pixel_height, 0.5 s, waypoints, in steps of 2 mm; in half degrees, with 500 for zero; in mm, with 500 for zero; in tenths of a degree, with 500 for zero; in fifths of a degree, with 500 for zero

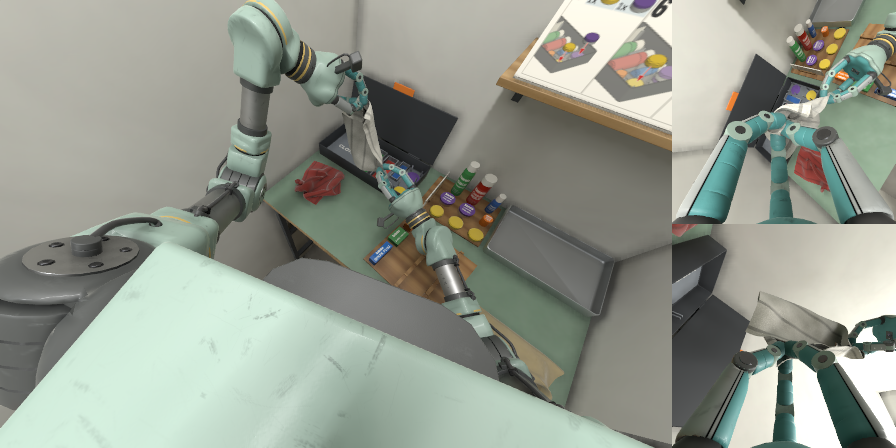R 134 506 461, -52 -20 83, -2 -97 -24, 0, tips 0 -5 148, 6 3 148, -9 7 148. L 49 324 498, 69 66 29, 22 19 -96, 0, tips 0 2 145, 11 1 146, -2 -10 143. Base. Head 22 60. Camera 1526, 0 87 50, 100 0 0

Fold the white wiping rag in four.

R386166522480470488545t500531477i465480467m537477467 L342102591501511498531t500477483i466512473m523522477
